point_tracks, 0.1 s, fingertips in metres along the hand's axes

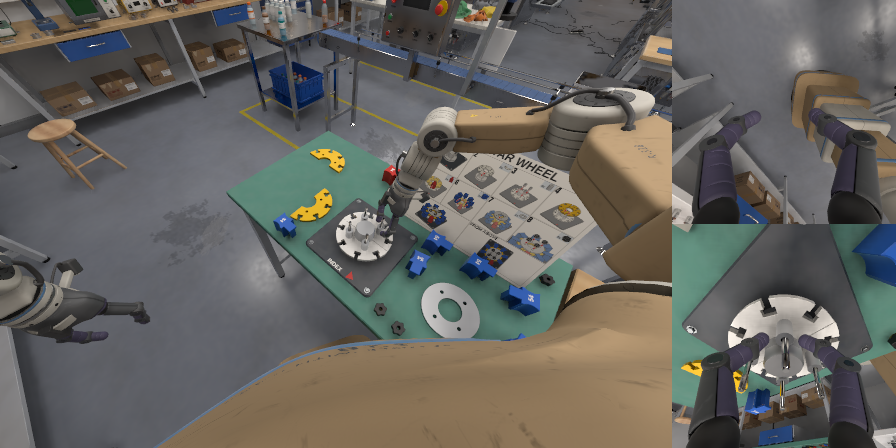R 136 4 669, -21 60 77, 12 80 -59, 34, tips 0 -25 146, 0 25 146. L -419 201 436, 0 58 82, 92 -33 24, 56, tips 0 37 146, 0 -35 147. Base. Head -17 54. Camera 624, 0 -58 -82
0: (397.3, 196.8, 0.576)
1: (378.3, 217.4, 0.685)
2: (382.6, 231.9, 0.653)
3 thumb: (0.000, -0.025, 0.146)
4 index: (0.000, 0.025, 0.146)
10: (58.1, 310.2, 0.339)
11: (141.7, 318.0, 0.445)
12: (97.2, 334.9, 0.427)
13 thumb: (0.000, 0.037, 0.146)
14 index: (0.000, -0.035, 0.147)
base: (0.000, 0.000, 0.000)
head: (-0.299, 0.950)

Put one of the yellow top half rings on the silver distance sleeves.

0: (399.4, 190.8, 0.559)
1: (379.5, 213.1, 0.667)
2: (384.0, 227.6, 0.636)
4 index: (0.000, 0.024, 0.146)
10: (61.4, 303.8, 0.343)
11: (159.2, 296.6, 0.469)
12: (79.3, 349.4, 0.413)
13 thumb: (0.000, 0.074, 0.146)
14 index: (0.000, -0.073, 0.147)
head: (-0.297, 0.950)
